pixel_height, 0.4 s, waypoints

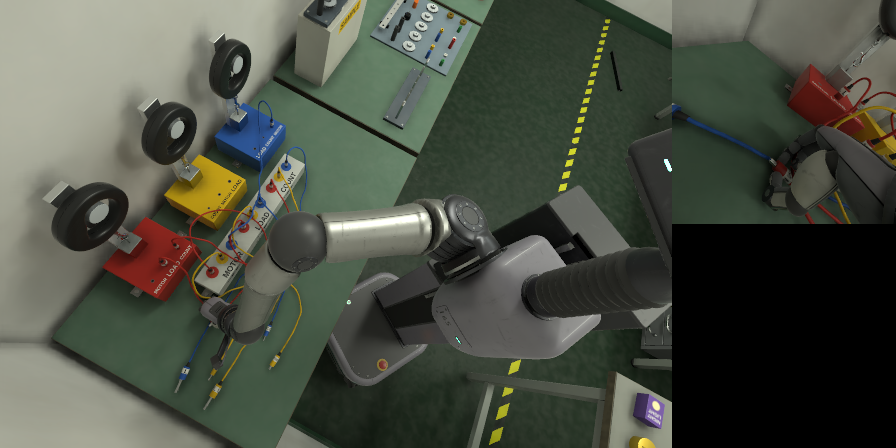R -164 894 69, -11 98 -14, -77 0 64, 6, tips 14 22 90, 16 44 92, 5 37 62, -9 34 56. Base. Camera 891, 16 92 36, 99 -17 0

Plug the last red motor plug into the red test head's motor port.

R208330005501491500494t501510497i502490494m500500495r500500496 B500500500
